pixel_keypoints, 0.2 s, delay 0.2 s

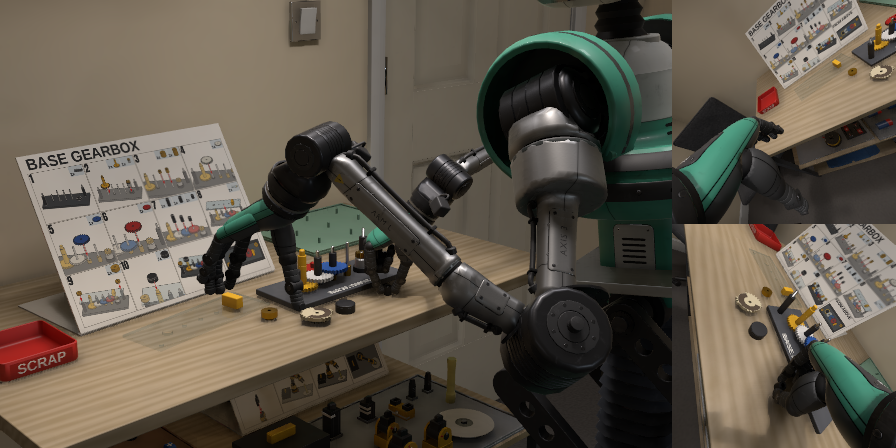R 88 109 1644, 0 96 28, -100 -1 7, 2, tips 15 32 124, 16 56 125, 6 44 72, -10 40 64, -21 39 58. L -94 84 1168, 0 96 28, 80 16 -57, 96, tips 15 12 123, 21 -106 124, 4 -106 125, -13 -107 122, -28 -104 102. Base. Camera 580, 0 -96 -28

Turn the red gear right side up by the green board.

R542460503545559502536559502t501509498i501492497m500500496r500500496l500500497 L422459500 B500500500
